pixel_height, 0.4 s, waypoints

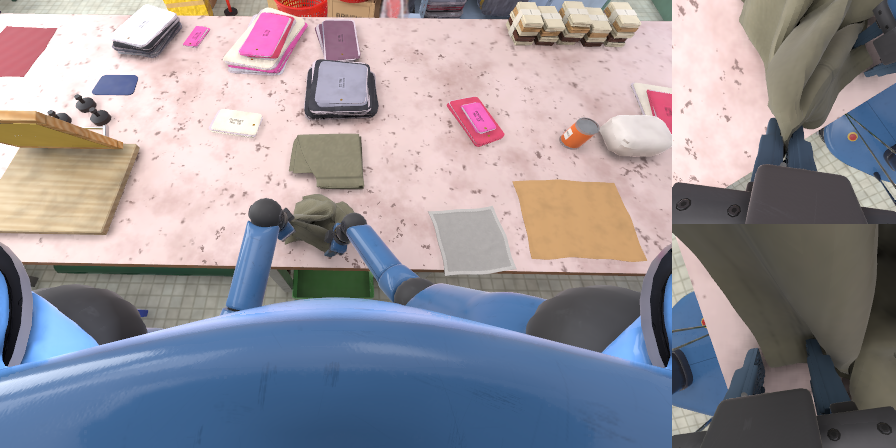R -23 964 333, -34 94 0, 13 4 99, 42. L -161 791 338, 0 97 26, 64 20 -74, 8. Base. Head 0 66. Camera 983, 0 91 41, 100 0 0

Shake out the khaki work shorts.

R329247018500500500494 L283227194500500500496 B500500500
